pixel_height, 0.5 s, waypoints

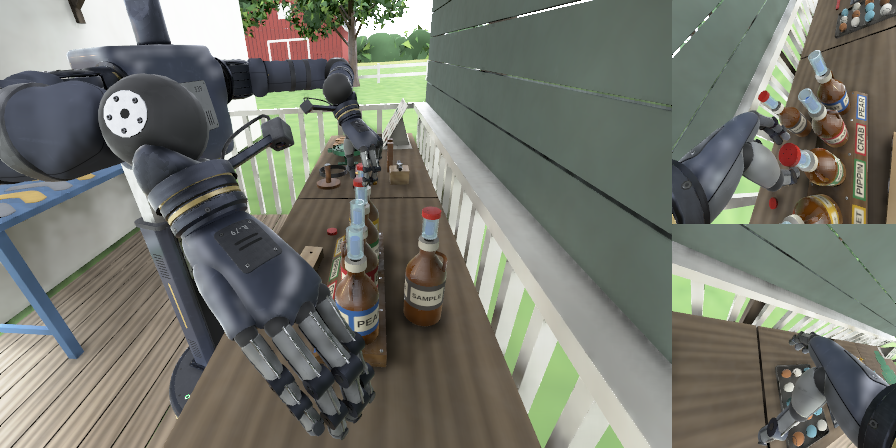R -51 236 192, 0 100 0, 76 0 -65, 96, tips 15 -26 115, 21 120 115, 4 120 116, -13 121 113, -28 116 93. L 44 273 736, 0 100 0, -55 0 83, 45, tips 15 -17 124, 24 -77 126, 7 -77 125, -10 -41 62, -22 -40 57. Base. Camera 583, -3 48 88, 100 6 0

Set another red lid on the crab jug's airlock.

R295351347t500500500i500500500m500500500r500500500l500501499 L349154347500529500503t500502500i500499500m500498500r500500504l501500502 B500500500
